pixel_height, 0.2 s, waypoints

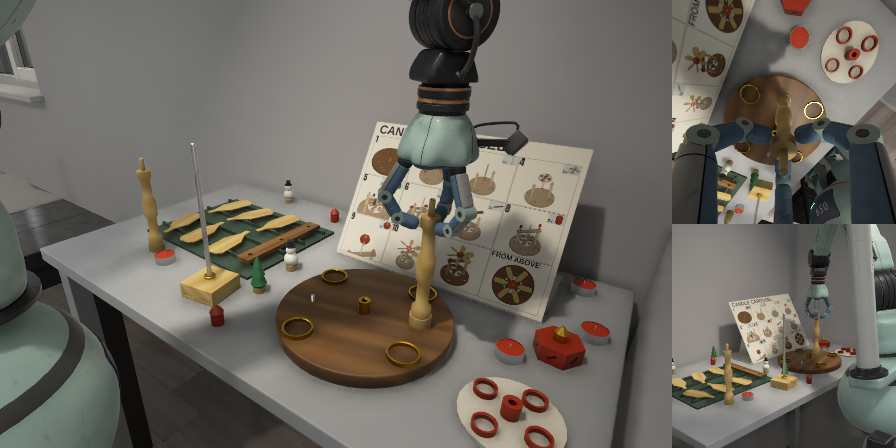R 124 226 501, 0 100 0, -57 0 -82, 28, tips 0 -23 132, 19 10 132, -20 10 132. Base. Camera 399, 0 40 92, 100 -1 0

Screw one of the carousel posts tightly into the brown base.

R429228173500441500504t500498500i502501500m499500500 B500500500
